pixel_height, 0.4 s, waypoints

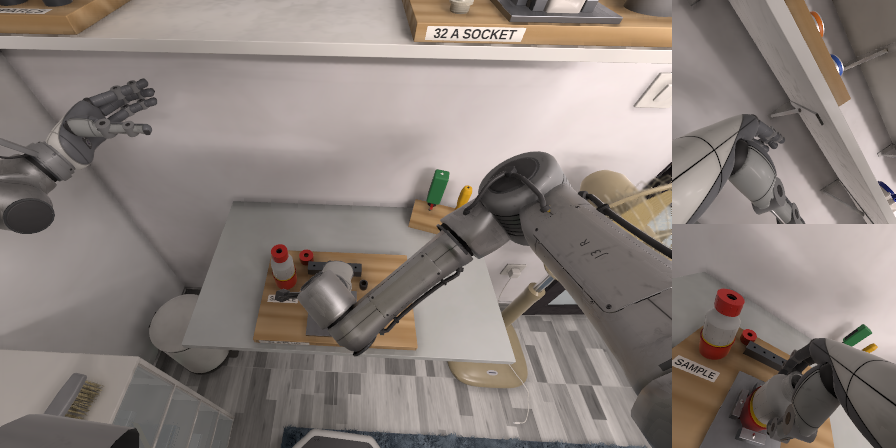R -8 685 346, 0 100 0, 23 0 97, 58, tips 12 12 134, 26 86 135, 7 87 135, -11 46 60. L -332 277 491, 94 -10 33, 33 3 -94, 104, tips 9 10 133, 25 -112 135, 7 -113 135, -11 -113 131. Camera 817, 0 77 64, 100 0 0

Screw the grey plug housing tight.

R331293133500391501509t500498500i500506500m500505500r500498510 L141105540500500500500
